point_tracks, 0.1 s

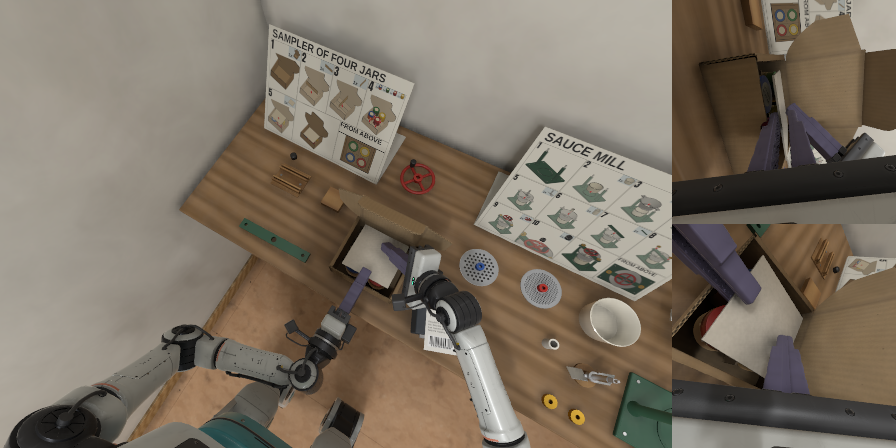R 129 60 774, -35 -37 86, 8 -93 -37, 0. L 70 125 754, 51 -74 44, 3 -49 -87, 13. Base. Camera 1624, -6 -33 -94
0: (413.5, 271.1, 0.671)
1: (385.9, 250.4, 0.778)
2: (387.0, 243.3, 0.770)
10: (338.9, 317.2, 0.701)
11: (364.2, 271.8, 0.739)
12: (362.8, 276.5, 0.768)
base: (0.000, 0.000, 0.000)

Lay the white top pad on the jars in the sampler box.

0: (413.6, 271.1, 0.672)
1: (386.0, 250.6, 0.779)
2: (387.1, 243.5, 0.772)
10: (335.9, 321.6, 0.695)
11: (361.6, 275.7, 0.734)
12: (360.2, 280.3, 0.762)
